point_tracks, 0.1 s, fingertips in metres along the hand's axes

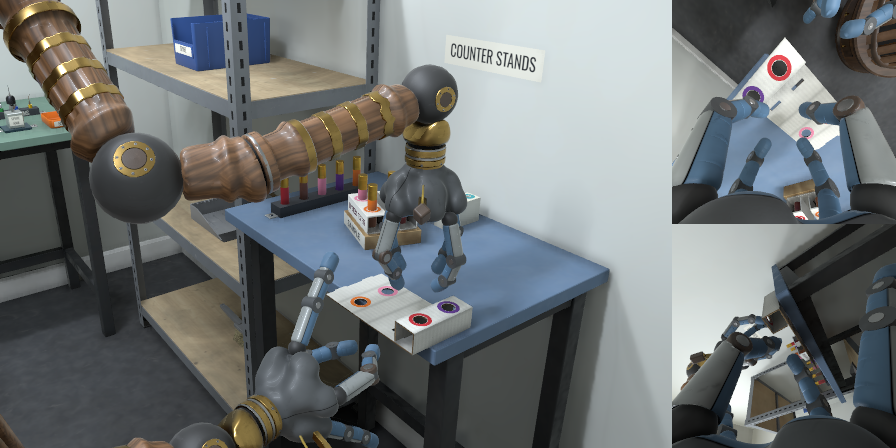R 32 183 937, 66 -30 69, -73 -2 69, 20, tips 0 -20 179, 140 0 163, 0 19 178, -146 0 158. L 131 75 1036, 0 92 40, -80 24 -55, 65, tips 0 42 179, 42 0 178, 0 -42 179, -42 0 179. Base. Camera 1366, 0 -91 -40
0: (299.2, 390.8, 0.854)
1: (367.9, 352.8, 0.923)
2: (347.2, 348.5, 0.950)
3 thumb: (0.000, -0.020, 0.179)
4 index: (0.140, 0.000, 0.163)
5 middle: (0.000, 0.019, 0.178)
6 ring: (-0.146, 0.000, 0.158)
10: (421.6, 199.8, 0.987)
11: (397.5, 277.8, 1.012)
12: (436.7, 262.8, 1.059)
13 thumb: (0.000, 0.042, 0.179)
14 index: (0.042, 0.000, 0.178)
15 middle: (0.000, -0.042, 0.179)
16 ring: (-0.042, 0.000, 0.179)
base: (0.000, 0.000, 0.000)

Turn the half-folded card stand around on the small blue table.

0: (299.2, 390.9, 0.855)
1: (367.7, 353.0, 0.924)
2: (347.3, 348.7, 0.951)
4 index: (0.144, 0.000, 0.159)
5 middle: (0.000, 0.019, 0.179)
10: (422.5, 202.5, 0.978)
11: (406.5, 284.6, 0.993)
12: (428.5, 262.8, 1.060)
13 thumb: (0.000, 0.043, 0.179)
15 middle: (0.000, -0.043, 0.179)
